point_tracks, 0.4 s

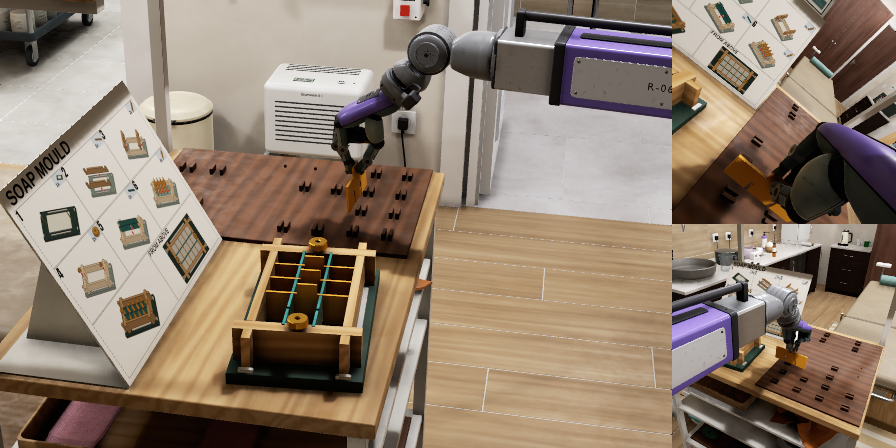R 34 -94 1803, -1 89 45, -97 -12 22, 0, tips 16 43 121, 22 58 122, 4 58 122, -8 31 78, -18 32 70. Base. Camera 851, 1 -89 -45
0: (357.6, 94.6, 1.748)
1: (362.1, 165.6, 1.801)
2: (350.0, 164.2, 1.805)
3: (0.016, 0.043, 0.121)
4: (0.022, 0.058, 0.122)
5: (0.004, 0.058, 0.122)
6: (-0.008, 0.031, 0.078)
7: (-0.018, 0.032, 0.070)
base: (0.000, 0.000, 0.000)

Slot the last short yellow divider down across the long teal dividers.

0: (344.3, 89.4, 1.637)
1: (348.4, 166.3, 1.685)
2: (337.8, 163.0, 1.696)
3: (0.016, 0.050, 0.118)
4: (0.022, 0.054, 0.120)
5: (0.004, 0.056, 0.121)
6: (-0.009, 0.031, 0.078)
7: (-0.018, 0.032, 0.071)
